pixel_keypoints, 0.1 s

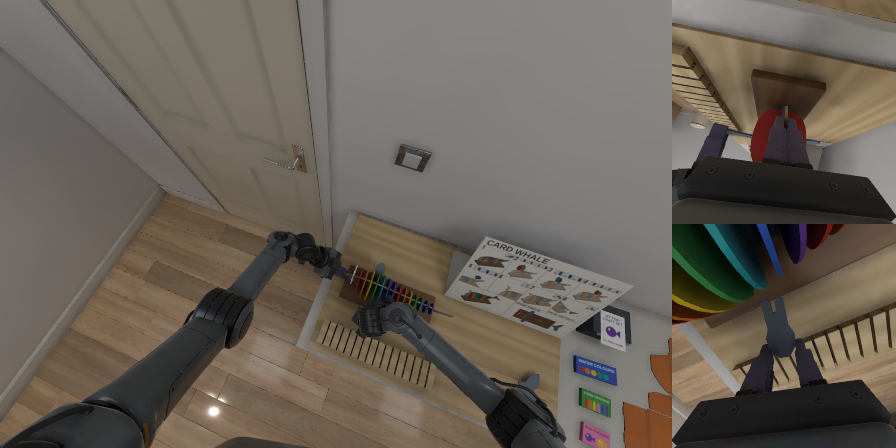R 97 335 883, 0 39 92, 82 52 -22, 32. L 29 179 934, 59 52 62, 37 -85 37, 4. Base. Camera 1041, 0 -39 -92

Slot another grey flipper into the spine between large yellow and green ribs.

R530644501523644496528648506 L486552500508571498507577502 B500500500
